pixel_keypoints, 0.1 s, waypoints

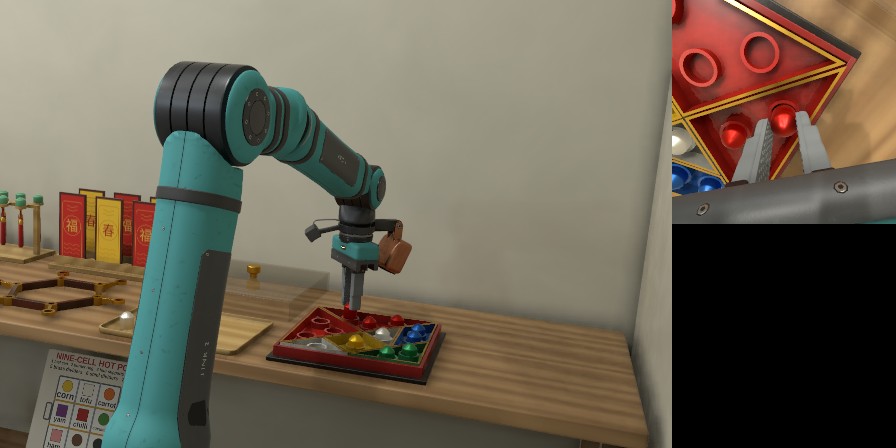R 29 148 1500, -7 98 18, -42 -19 89, 24. Camera 468, 7 -98 -18

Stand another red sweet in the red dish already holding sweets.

R518530501518625503509617499
